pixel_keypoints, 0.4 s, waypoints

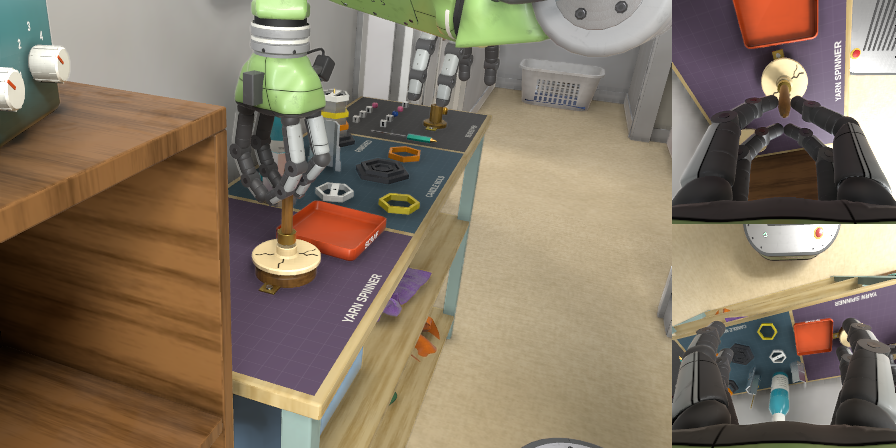R 150 -178 783, -5 90 43, -56 33 -76, 126, tips 18 -74 147, 18 74 147, -18 74 147, -18 -74 147. L -65 -41 700, -5 90 43, 81 29 -50, 12, tips 18 14 146, 18 -14 147, -18 -7 146, -18 8 145. Camera 386, 5 -90 -43

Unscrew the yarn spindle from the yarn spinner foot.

R631140500639275500592302500 L437281519436448503437428531t500505501i500495500m500491501r500510501
